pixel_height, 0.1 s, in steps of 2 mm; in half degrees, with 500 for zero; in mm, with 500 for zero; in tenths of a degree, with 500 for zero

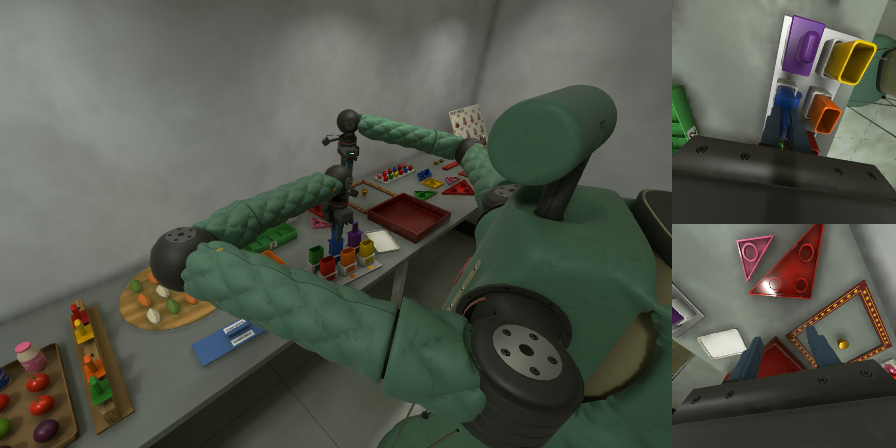R 51 514 1191, 0 100 0, -29 0 96, 60. L 13 601 867, 0 100 0, 59 0 -81, 11. Base. Camera 1515, 1 54 84, 100 -2 0

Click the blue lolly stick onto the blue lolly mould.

R345173501500500500500 L335237455500500500521 B500500500
